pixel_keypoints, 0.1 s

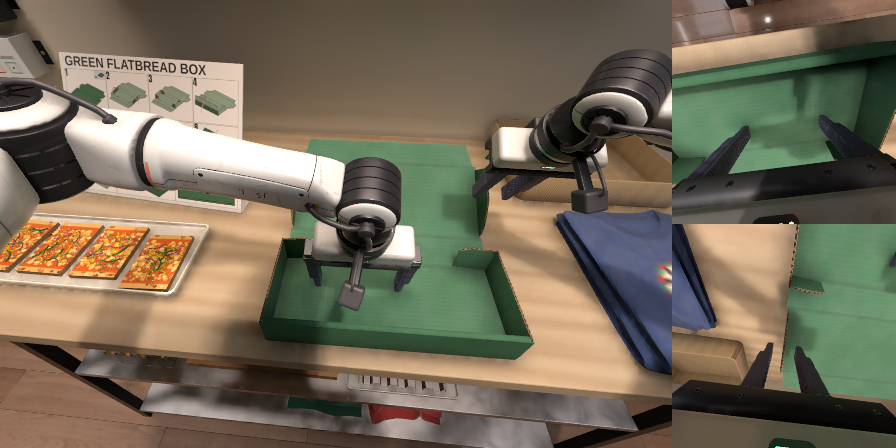R 280 -60 534, 4 24 97, -100 -8 6, 40. L 39 99 522, 2 49 87, -100 -5 5, 128. Base. Head 5 45. Camera 457, 0 -71 -71

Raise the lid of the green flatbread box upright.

R697379470686447465627425482 L524549520478585515563594513 B500500500
